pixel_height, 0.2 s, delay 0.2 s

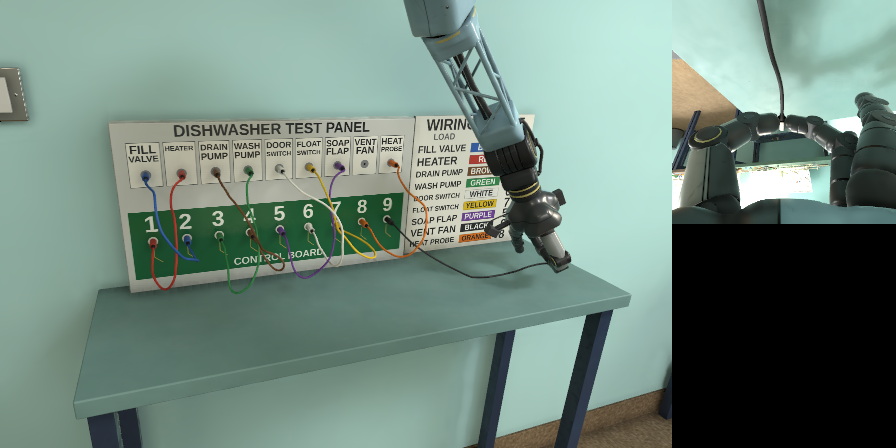R 472 399 906, 50 86 10, -7 -7 99, 5, tips 0 -18 158, 30 100 174, 0 11 161, -30 100 173. Camera 450, 1 34 94, 100 -3 0

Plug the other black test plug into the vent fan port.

R546256071500481500495t500509495i500496502m500487493r500495503
